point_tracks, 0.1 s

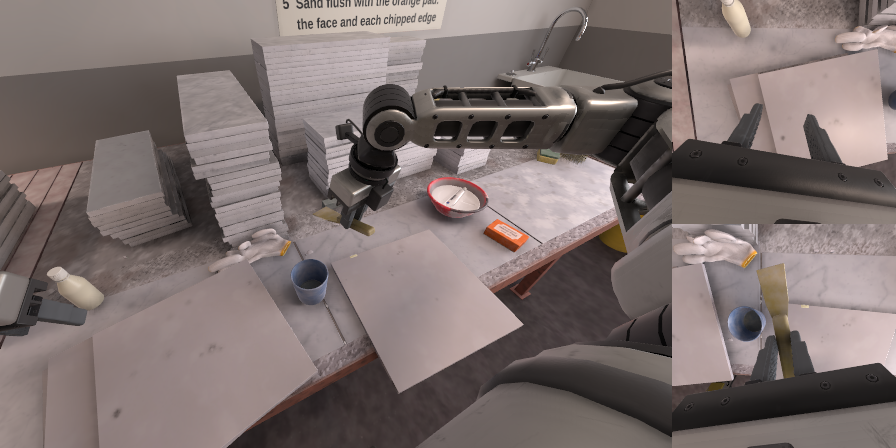R 30 -11 485, -17 57 80, 75 -46 48, 19. L -379 128 335, -7 46 89, 98 -14 16, 55. Base. Head -27 43. Camera 1322, 0 -73 -69
0: (367.7, 170.2, 0.388)
1: (343.1, 221.7, 0.475)
2: (357.8, 212.7, 0.494)
10: (-79.2, 304.7, 0.229)
11: (78.2, 315.0, 0.341)
12: (11.7, 326.6, 0.329)
base: (0.000, 0.000, 0.000)
head: (-0.473, 0.753)

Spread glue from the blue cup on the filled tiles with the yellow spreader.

0: (368.1, 170.3, 0.386)
1: (347.0, 219.7, 0.477)
2: (354.6, 214.9, 0.487)
10: (-83.4, 306.6, 0.226)
11: (76.5, 316.1, 0.339)
12: (9.6, 327.8, 0.327)
base: (-0.024, -0.001, 0.056)
